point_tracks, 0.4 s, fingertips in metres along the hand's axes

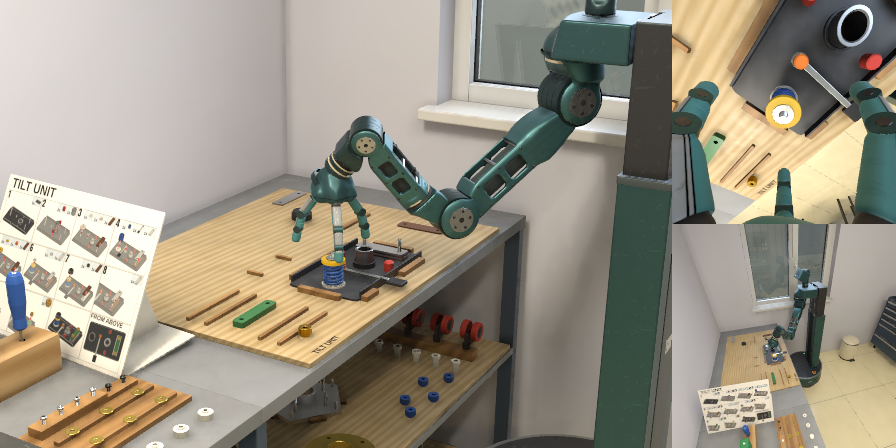R -5 36 2153, 0 94 34, 92 13 -36, 148, tips 0 -84 153, 73 42 153, -73 42 153. Base. Camera 1629, 0 -95 -33
0: (332.4, 184.9, 2.113)
1: (295.6, 234.8, 2.184)
2: (370.4, 245.7, 2.123)
3 thumb: (0.000, -0.084, 0.153)
4 index: (0.073, 0.042, 0.153)
5 middle: (-0.073, 0.042, 0.153)
base: (0.000, 0.000, 0.000)

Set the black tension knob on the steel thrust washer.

0: (321.9, 179.6, 2.149)
1: (291.2, 228.8, 2.219)
2: (352.9, 239.7, 2.160)
3 thumb: (0.000, -0.070, 0.152)
4 index: (0.061, 0.035, 0.152)
5 middle: (-0.061, 0.035, 0.153)
